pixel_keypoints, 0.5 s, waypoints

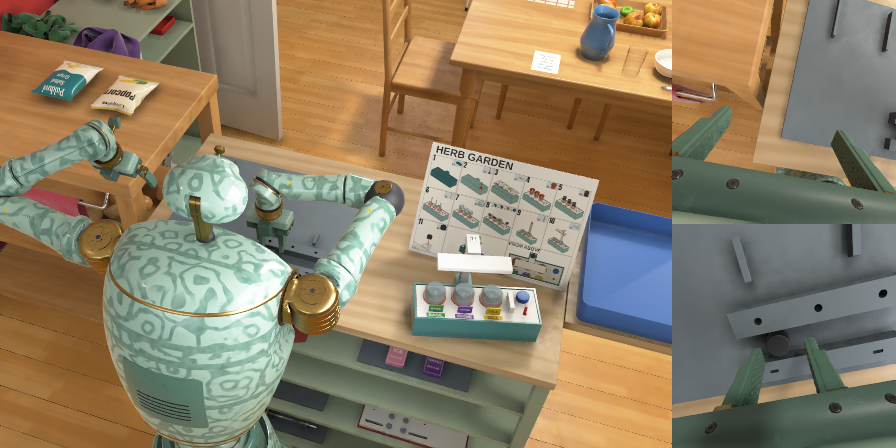R -167 55 1808, -1 70 71, 95 22 -20, 44. L -513 -117 1729, 12 33 93, 95 23 -21, 110. Base. Camera 1391, 2 -70 -72

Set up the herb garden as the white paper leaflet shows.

R430484504422529504444537504 L275398500 B500500500
